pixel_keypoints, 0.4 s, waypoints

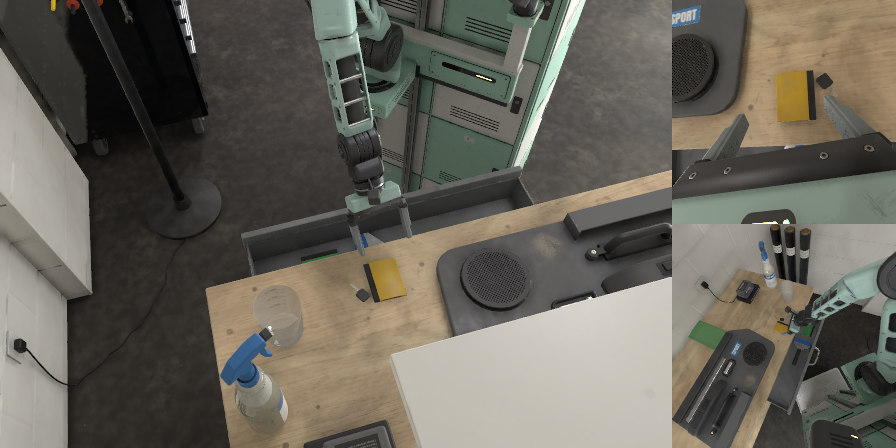R 108 37 1257, 27 90 34, -92 34 -17, 102. Camera 2066, -4 -55 -84

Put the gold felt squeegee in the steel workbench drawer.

R538495530571558525520576533
